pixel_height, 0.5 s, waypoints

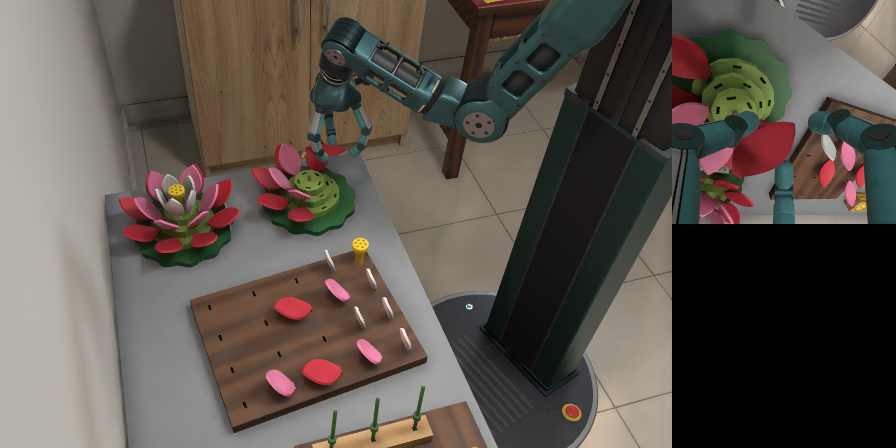R 32 892 1022, 6 96 -27, 26 -28 -92, 52, tips 0 -34 153, 29 17 152, -31 18 153. Base. Camera 1057, 2 74 68, 100 -3 0

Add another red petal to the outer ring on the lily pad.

R350143135534446468498t500501500i500500500m502498499 B500500500
